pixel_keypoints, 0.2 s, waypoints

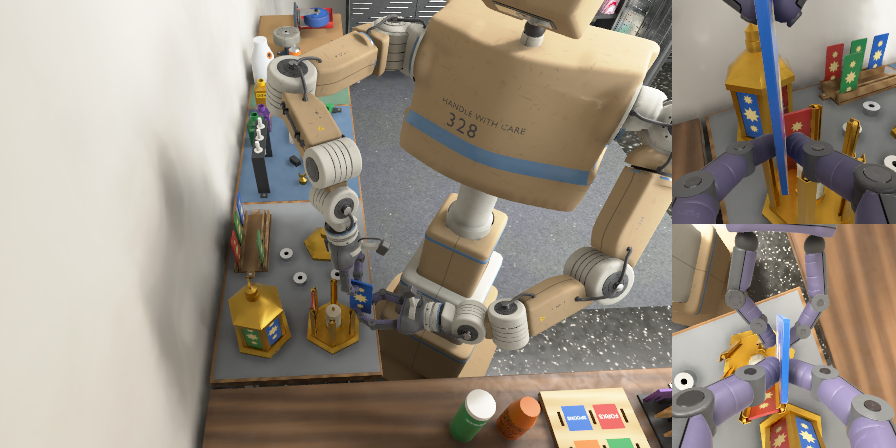R 42 127 914, 20 72 67, -34 69 -64, 0, tips 0 -8 145, 0 6 145. L 57 185 979, -90 -4 44, 34 -71 62, 1, tips 0 8 146, 0 -10 147. Base. Camera 1074, 0 -64 -77

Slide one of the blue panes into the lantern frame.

R509530500520584500517595500t500520490i500473484 L577633501527610507522634493t500510500i500490499 B500500500
